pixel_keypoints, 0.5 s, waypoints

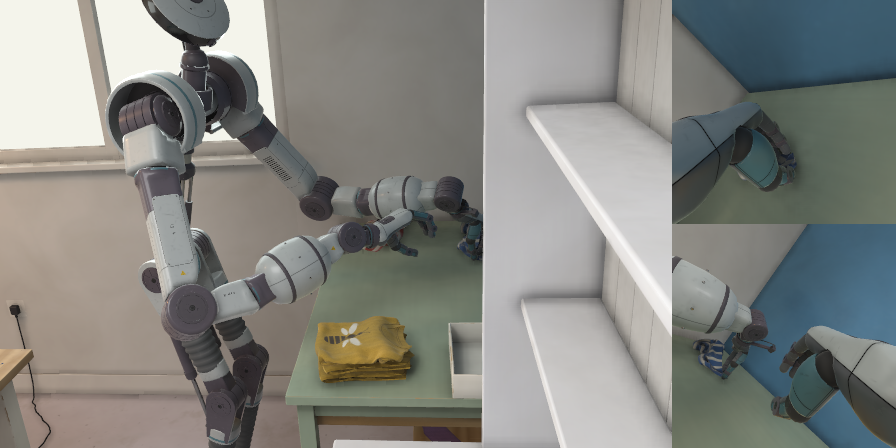R 232 48 1900, 68 50 54, 57 -82 4, 46, tips 21 25 153, 30 91 154, 6 91 154. L 457 91 2190, 6 94 35, -77 27 -58, 22, tips 21 -36 153, 30 -78 155, 6 -79 154. Base. Camera 1685, -7 -93 -35

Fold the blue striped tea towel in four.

R555492500574541500590508500t500500500 L641490501639544503643540498t500493500i500510500m500508500 B500500500
